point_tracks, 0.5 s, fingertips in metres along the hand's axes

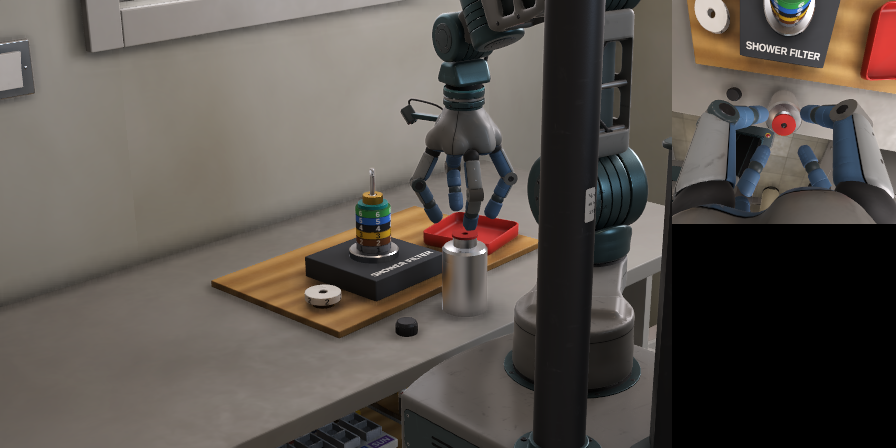R 190 -21 1673, 3 94 34, 99 -8 12, 63, tips 0 -41 158, 42 0 157, 0 42 157, -42 0 157. Base. Camera 702, -3 -94 -33
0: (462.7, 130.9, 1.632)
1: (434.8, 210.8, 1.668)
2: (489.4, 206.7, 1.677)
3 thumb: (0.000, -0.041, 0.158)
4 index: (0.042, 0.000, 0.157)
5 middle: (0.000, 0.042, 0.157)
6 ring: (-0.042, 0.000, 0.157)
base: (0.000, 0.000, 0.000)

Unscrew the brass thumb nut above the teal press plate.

0: (411.3, 79.0, 1.668)
1: (393.3, 156.2, 1.713)
2: (430.6, 156.9, 1.703)
3 thumb: (0.000, -0.028, 0.155)
4 index: (0.025, 0.000, 0.153)
5 middle: (0.000, 0.024, 0.153)
6 ring: (-0.025, 0.000, 0.153)
